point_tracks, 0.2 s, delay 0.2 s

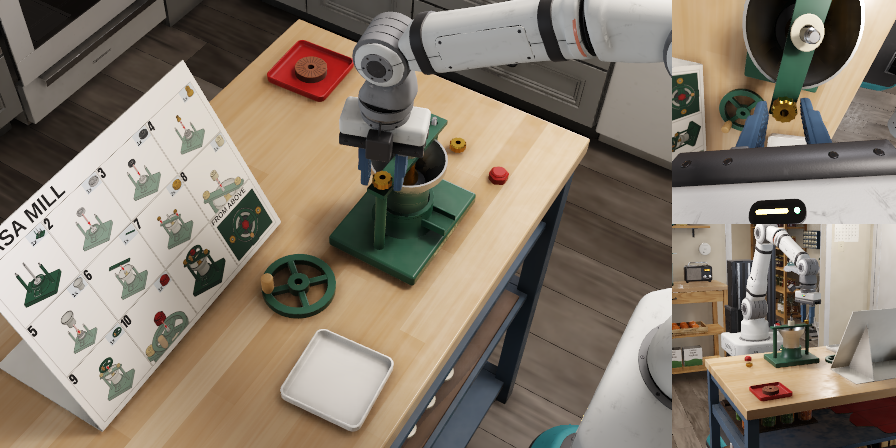R 64 -64 1278, 0 64 77, 97 18 -16, 35. Base. Camera 1116, 0 -64 -77
0: (384.4, 112.4, 1.186)
1: (361.8, 173.0, 1.282)
2: (400.8, 179.8, 1.273)
base: (0.000, 0.000, 0.000)

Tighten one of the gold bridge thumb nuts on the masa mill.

0: (385.3, 112.5, 1.186)
1: (369.3, 174.3, 1.280)
2: (393.4, 178.6, 1.275)
